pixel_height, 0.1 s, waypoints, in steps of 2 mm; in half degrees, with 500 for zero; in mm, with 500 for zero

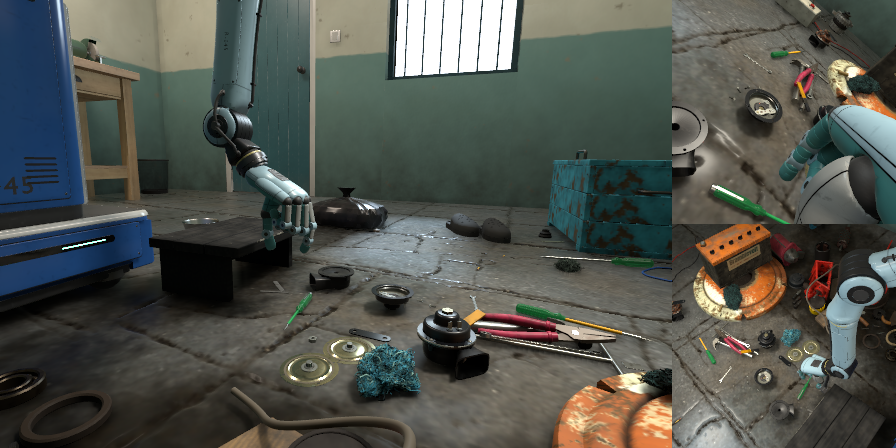R -96 172 732, -1 100 0, 96 0 -29, 36, tips 18 17 148, 18 90 149, 7 52 88, -12 47 78, -25 46 71. Camera 308, 0 17 98, 100 -1 0

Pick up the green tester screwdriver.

R304258050501497499488t500510500i500495500m500500500r500500500l500500500
